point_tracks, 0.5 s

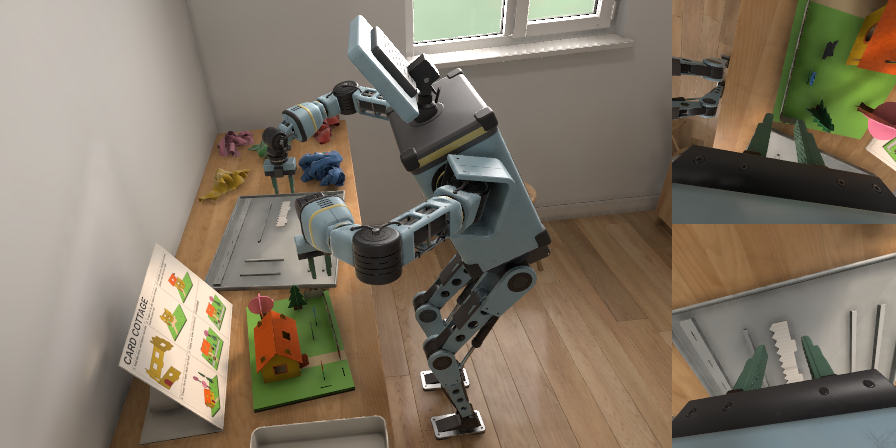R -190 -126 1903, 10 82 57, 99 -5 -11, 48. L -40 132 1402, 10 82 57, -97 19 -11, 30. Base. Camera 1036, -10 -82 -57
0: (278.2, 160.1, 1.835)
1: (274.5, 189.3, 1.907)
2: (292.6, 188.3, 1.900)
10: (315.1, 235.9, 1.334)
11: (311.2, 273.2, 1.399)
12: (329.3, 269.4, 1.405)
base: (0.000, 0.000, 0.000)

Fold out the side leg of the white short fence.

0: (277.2, 160.7, 1.844)
1: (273.6, 189.8, 1.916)
2: (291.6, 188.8, 1.908)
10: (315.0, 236.0, 1.334)
11: (311.2, 273.3, 1.399)
12: (329.3, 269.5, 1.405)
